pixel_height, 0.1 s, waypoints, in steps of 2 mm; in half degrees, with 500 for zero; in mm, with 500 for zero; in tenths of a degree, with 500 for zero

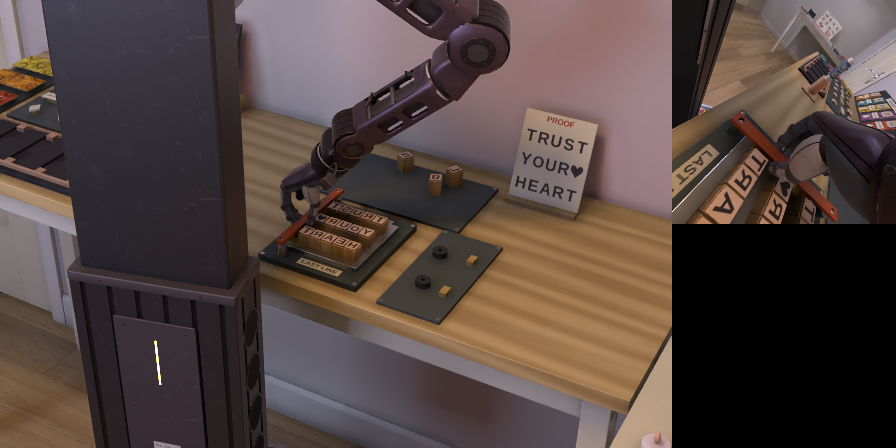R -61 992 1589, 6 100 3, -89 4 45, 10, tips 13 27 105, 20 50 105, 5 49 105, -8 36 47, -18 35 43. Base. Camera 1858, 0 53 85, 100 1 0

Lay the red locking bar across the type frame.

R302221430500500500490t501514495i498494498m500492496r500500500l500500500 B501500500
